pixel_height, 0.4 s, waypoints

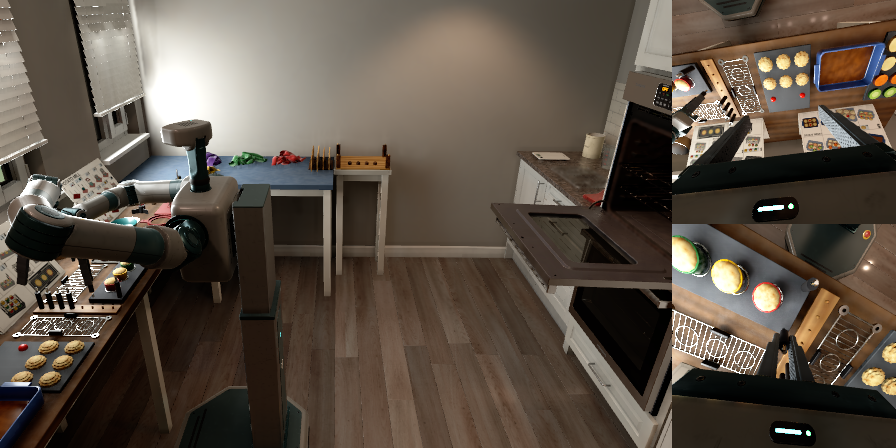R -929 958 1554, 0 100 0, 30 0 -95, 17. L -862 701 1205, -33 94 0, 1 1 -100, 126. Base. Camera 1057, 0 42 91, 100 -1 0

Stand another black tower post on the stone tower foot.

R088280096500500500483 L035267356500500500500 B500500500
